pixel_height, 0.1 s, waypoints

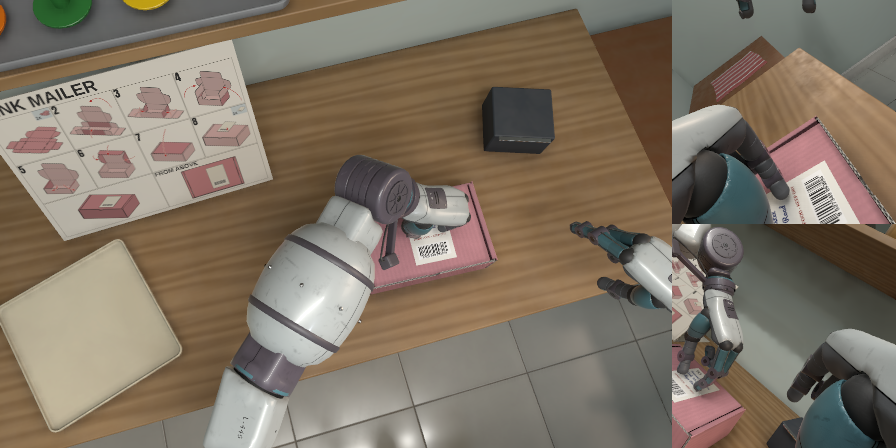R 417 803 183, -29 87 40, -53 -49 69, 60, tips 21 3 153, 21 113 155, 9 54 93. L 184 913 261, 2 100 1, -98 2 -22, 15, tips 23 -33 153, 23 -83 155, 9 -54 92. Camera 1007, 2 96 28, 100 -2 0

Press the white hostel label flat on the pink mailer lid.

R592256203500501500499t500500500i500500500m500499500 L427229083500500501501t498500500i499500500
